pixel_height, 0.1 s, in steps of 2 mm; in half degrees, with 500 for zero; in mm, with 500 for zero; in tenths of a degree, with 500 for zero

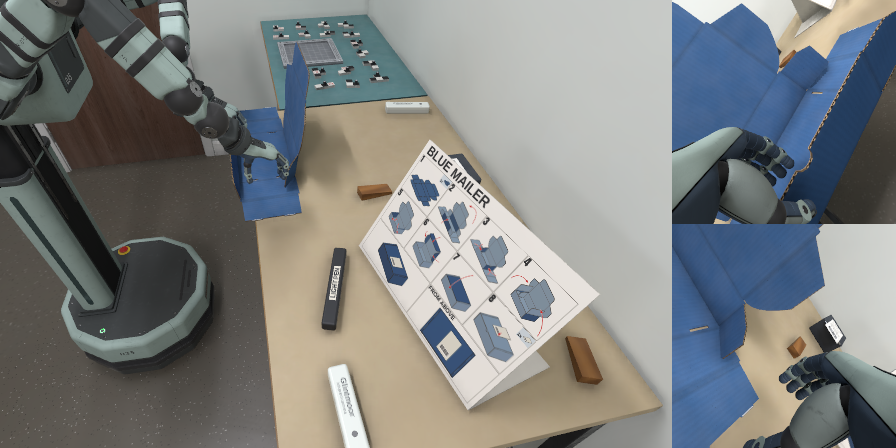R -164 604 759, -1 100 -1, 91 1 42, 62, tips 12 2 104, 18 77 105, 3 77 105, -10 77 103. L -302 665 1021, 9 100 0, -99 9 7, 35, tips 13 -15 104, 17 -63 105, 4 -62 105, -11 -63 103. Base. Camera 1511, 1 71 70, 100 -1 0

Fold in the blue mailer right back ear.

R264174454500500500501t500500500i500500500m500500500r500500500 L229124441500500500499t500499500i500500500m500500500r500500500 B500500500
